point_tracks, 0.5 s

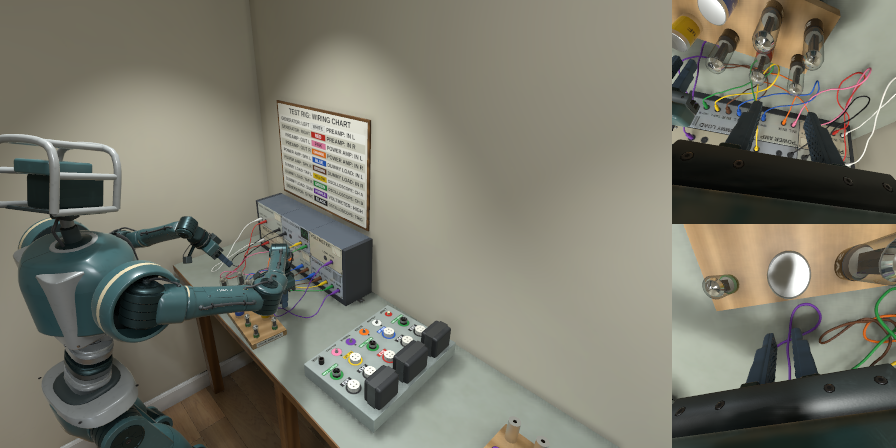R -194 286 1482, -1 91 42, -63 -33 70, 19. L -411 135 1510, 43 59 68, -65 -32 69, 51. Base. Camera 1779, -2 -90 -44
0: (280.0, 273.4, 1.431)
1: (284.6, 304.0, 1.469)
2: (278.8, 299.0, 1.496)
10: (203.0, 241.2, 1.429)
11: (219.8, 255.8, 1.535)
12: (228.6, 263.0, 1.486)
base: (0.000, 0.000, 0.000)

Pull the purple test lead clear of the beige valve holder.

0: (280.6, 280.9, 1.457)
1: (284.0, 311.2, 1.492)
2: (279.6, 305.7, 1.522)
